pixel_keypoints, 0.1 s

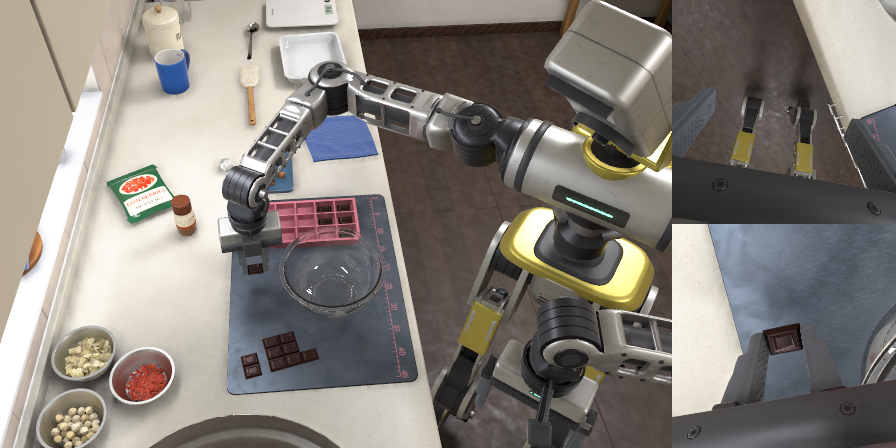R -157 80 1221, -1 68 73, 98 -13 14, 29. L 248 258 829, 0 68 73, -83 -41 38, 110. Base. Camera 1011, 0 -68 -73

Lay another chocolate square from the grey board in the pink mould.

R431464534425529533447525531 L709722500642752500734830500 B500500500
